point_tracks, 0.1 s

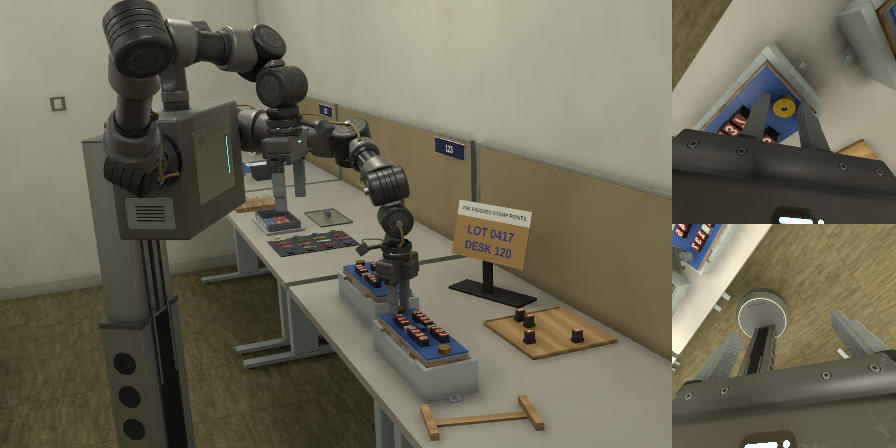R -85 -49 1462, 6 96 26, -24 26 -93, 110. L 144 190 1772, 6 97 25, 61 -24 76, 34. Base. Camera 750, -6 -96 -26
0: (284.9, 133.7, 1.431)
1: (299.9, 189.1, 1.523)
2: (279.3, 205.2, 1.402)
10: (395.9, 255.8, 1.742)
11: (404.5, 302.1, 1.793)
12: (391.6, 309.7, 1.752)
base: (0.000, 0.000, 0.000)

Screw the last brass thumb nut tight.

0: (285.0, 133.7, 1.431)
1: (300.0, 189.1, 1.523)
2: (279.4, 205.1, 1.402)
10: (396.0, 255.8, 1.742)
11: (402.4, 303.3, 1.786)
12: (393.8, 308.4, 1.758)
